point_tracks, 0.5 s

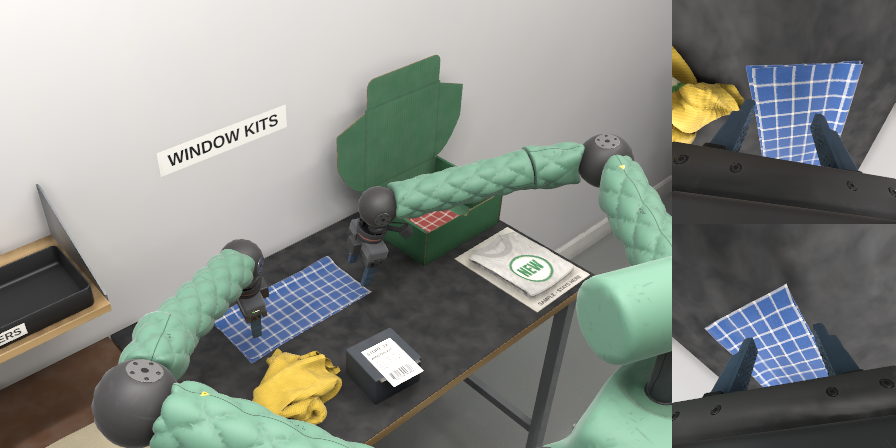R 55 108 1765, -18 70 69, 39 70 -60, 64. L -187 209 1634, 0 65 76, -44 -68 59, 64. Base. Camera 1223, -2 -81 -59
0: (368.9, 233.7, 1.682)
1: (351.1, 255.9, 1.790)
2: (365.6, 281.9, 1.740)
10: (244.4, 286.2, 1.543)
11: (242.4, 304.1, 1.658)
12: (256.6, 333.1, 1.609)
base: (0.000, 0.000, 0.000)

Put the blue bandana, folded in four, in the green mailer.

0: (351.6, 236.3, 1.654)
1: (344.4, 258.9, 1.769)
2: (346.8, 288.7, 1.700)
10: (241.3, 261.1, 1.590)
11: (248.5, 282.1, 1.707)
12: (249.4, 314.1, 1.638)
